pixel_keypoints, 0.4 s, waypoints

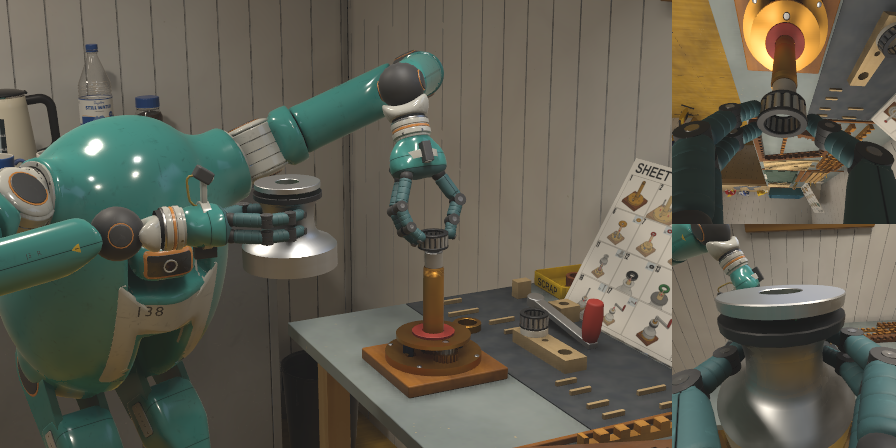R -70 -10 1470, 94 -10 33, 35 23 -91, 64, tips 0 -41 145, 12 40 146, -12 40 146. L 147 12 1600, 20 97 -16, 92 -13 37, 39, tips 0 28 145, 12 -28 147, -12 -28 147. Base. Camera 659, -2 -96 -26

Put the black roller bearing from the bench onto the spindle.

R366498500442477496457494505t500536490i500471493m500471493 L580432506608542504583548508t500485496i500512497m500513497 B500500500
